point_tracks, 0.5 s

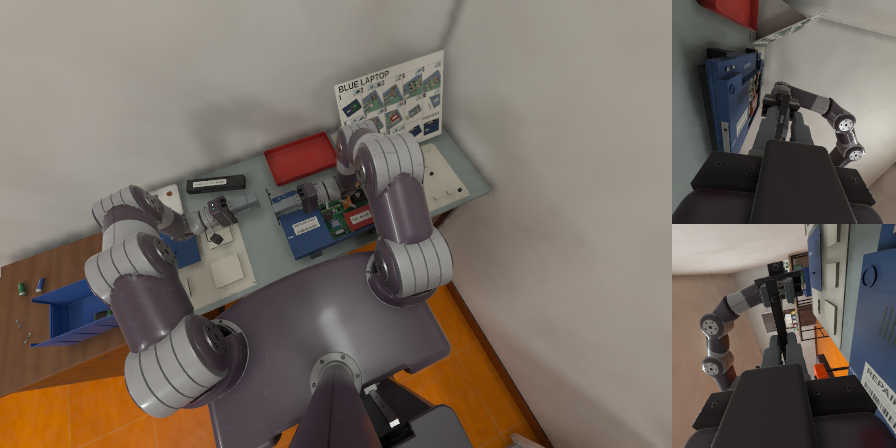R -175 -44 808, -92 36 -17, 0 41 91, 12. L -250 -71 820, 91 -37 16, 0 -41 -91, 24. Base. Camera 865, 0 -40 -91
0: (314.0, 194.8, 0.827)
1: (276.0, 206.1, 0.793)
2: (278.0, 210.9, 0.822)
10: (214.8, 214.3, 0.801)
11: (251.4, 196.4, 0.800)
12: (255.4, 203.4, 0.841)
base: (0.000, 0.000, 0.000)

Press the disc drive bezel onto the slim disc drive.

0: (315.0, 194.6, 0.828)
1: (277.1, 206.0, 0.795)
2: (278.9, 210.3, 0.821)
10: (215.7, 214.0, 0.801)
11: (252.3, 196.1, 0.800)
12: (256.3, 203.1, 0.841)
